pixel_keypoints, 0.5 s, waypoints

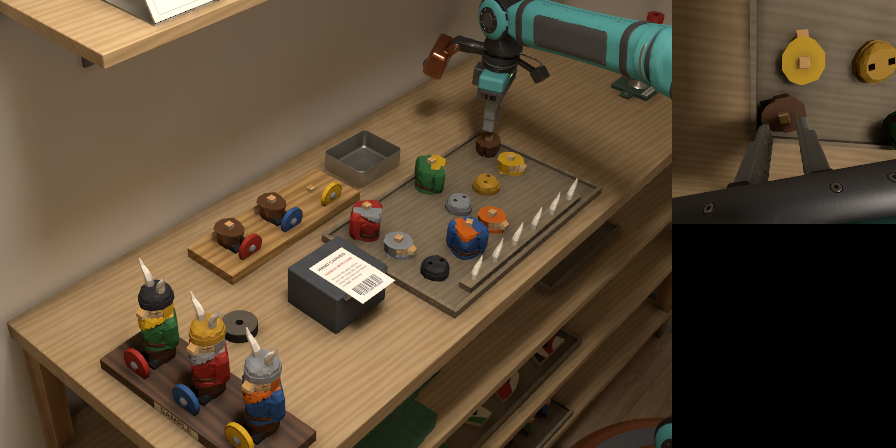R 305 -202 1854, -3 79 61, -41 55 -73, 27. Base. Camera 1043, 3 -79 -61

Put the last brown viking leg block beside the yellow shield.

R659285510655356509649374509 B500500500
